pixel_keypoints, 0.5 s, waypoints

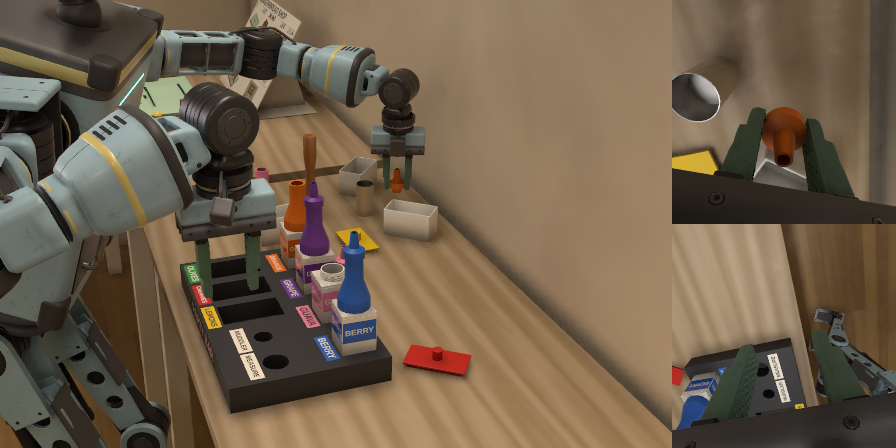R -129 70 1100, 1 90 43, -95 14 -29, 45. L 130 -87 1929, 1 90 44, 100 3 -8, 31. Base. Camera 829, -1 -90 -43

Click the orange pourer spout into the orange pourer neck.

R387449500420578500367591500 L532333435541419437520417437
